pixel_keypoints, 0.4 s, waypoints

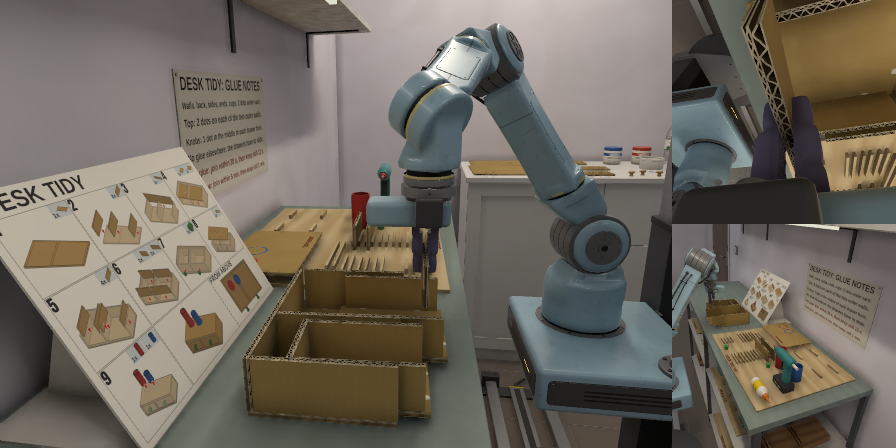R 121 51 630, 3 96 27, -99 -1 15, 6. Base. Camera 1205, -3 -96 -26

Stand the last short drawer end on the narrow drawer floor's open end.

R600460337606614346588613345 B500500500
